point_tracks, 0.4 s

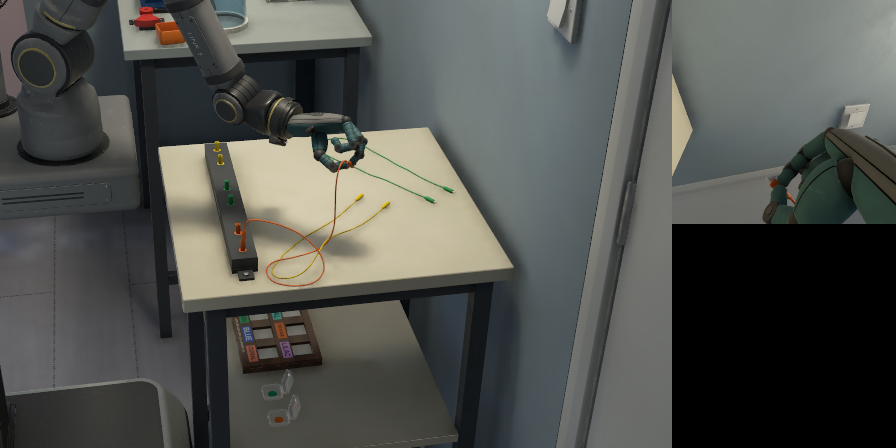R 25 -86 1693, 46 85 -25, 84 -51 -21, 0, tips 15 31 90, 16 45 92, 6 37 53. Base. Camera 965, 3 -85 -52
0: (315.4, 100.2, 1.723)
1: (345.8, 169.3, 1.695)
2: (356.9, 162.4, 1.691)
3: (0.015, 0.031, 0.090)
4: (0.016, 0.045, 0.092)
5: (0.006, 0.037, 0.053)
base: (0.000, 0.000, 0.000)

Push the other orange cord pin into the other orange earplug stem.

0: (256.4, 116.9, 1.721)
1: (306.4, 166.3, 1.673)
2: (315.8, 157.8, 1.679)
3: (0.017, 0.045, 0.082)
4: (0.019, 0.032, 0.082)
5: (0.005, 0.037, 0.053)
